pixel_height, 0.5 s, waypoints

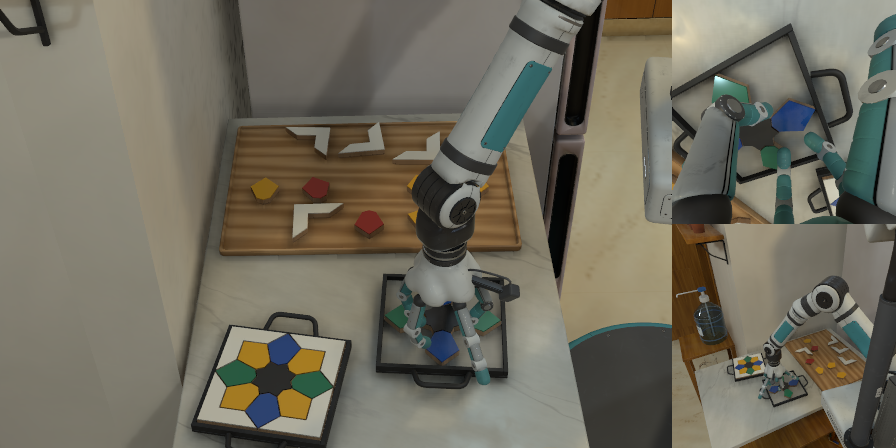R 108 1086 974, 1 100 -1, -100 1 -10, 52, tips 0 -34 147, 113 -36 129, 20 27 147, -20 28 146, -110 -35 132. Base. Camera 1138, -3 67 74, 100 4 0

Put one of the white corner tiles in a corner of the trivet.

R438257067499427500490t500505499i499500501m497496499r503496500l497499497 B500500500
